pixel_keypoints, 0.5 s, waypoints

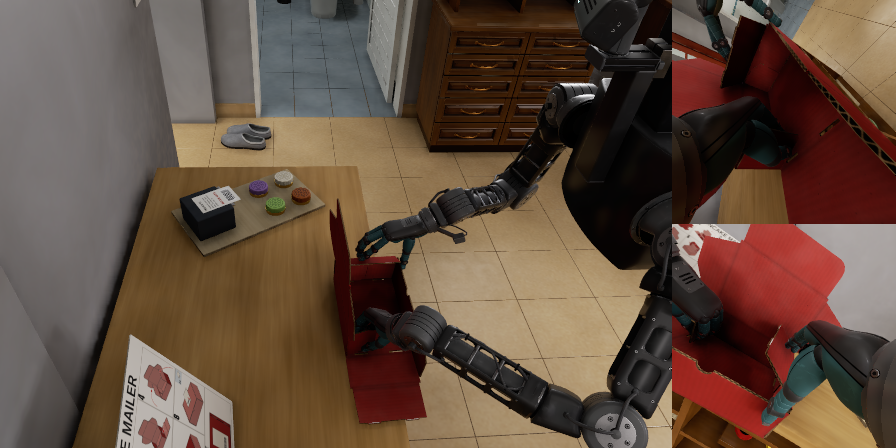R 115 91 1304, -43 77 48, -88 -23 -41, 96, tips 14 -14 122, 20 105 124, 4 106 126, -13 107 122. L 66 277 1206, -48 71 52, 22 67 -71, 0, tips 15 -41 123, 19 -53 125, 4 -51 124, -12 -49 120. Base. Camera 1017, 5 -75 -66

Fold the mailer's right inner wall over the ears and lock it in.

R565528492565574508528584502t501503501i504500500m500500500r500500500 L556642514532696513529685513t505468483i500519491m501509496r500503499 B500500500
